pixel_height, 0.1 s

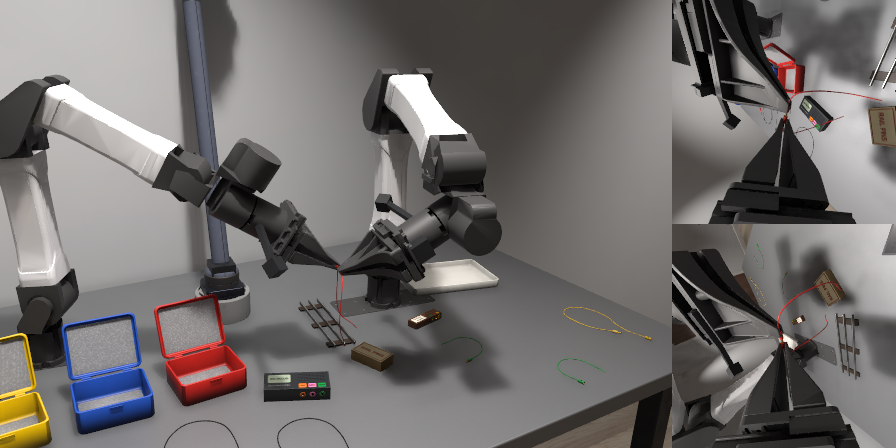R -1 363 902, 80 53 28, -53 85 -9, 4. L 20 364 883, -83 51 -24, 50 86 12, 4. Camera 532, 0 32 95, 100 -2 0

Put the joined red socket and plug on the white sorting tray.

R331262169500500500496 L345267168500500500496
